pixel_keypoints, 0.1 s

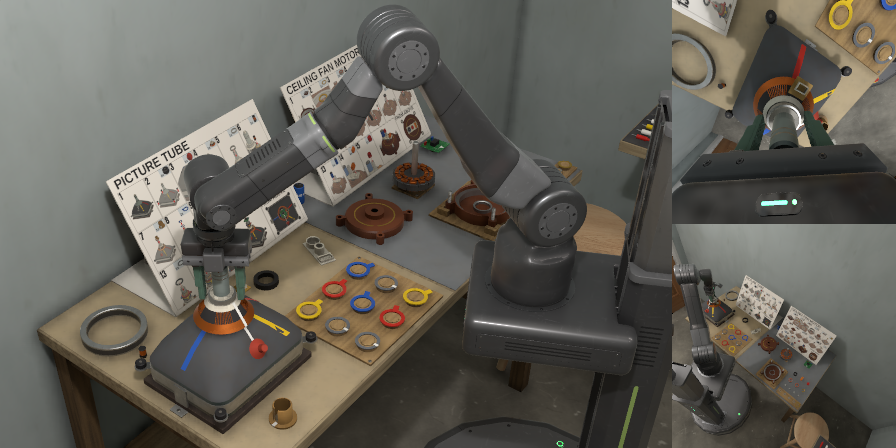R -199 116 1580, 1 81 59, 100 1 -4, 56. Base. Camera 1198, 0 -81 -58

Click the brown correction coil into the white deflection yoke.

R378492487362576487406577487 B500500500
